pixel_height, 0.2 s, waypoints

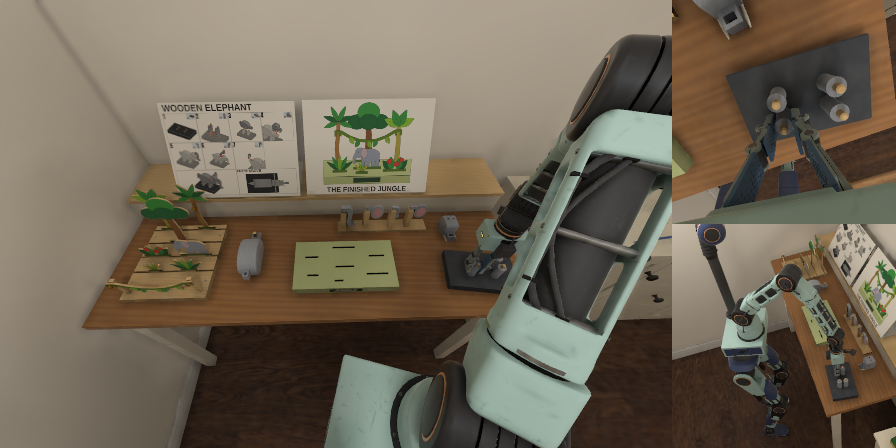R 418 677 380, 0 100 -1, 99 0 -11, 22. Base. Camera 747, 0 78 63, 100 0 0

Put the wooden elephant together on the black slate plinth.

R476265070500500500517
